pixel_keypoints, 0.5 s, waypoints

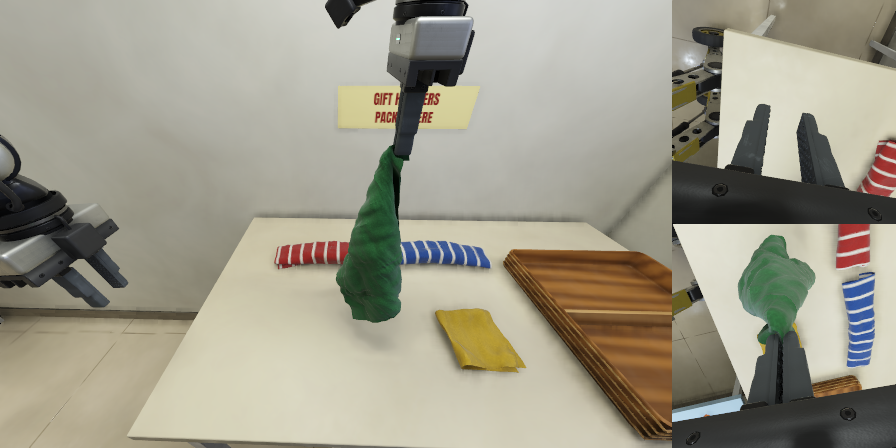R 88 -106 295, 1 76 65, 1 -65 76, 2. L -349 100 341, 8 81 58, 3 -58 81, 25. Base. Head 0 35. Camera 521, 0 -81 -58

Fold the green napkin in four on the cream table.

R588196500567383506564375494 B500500500 E499500
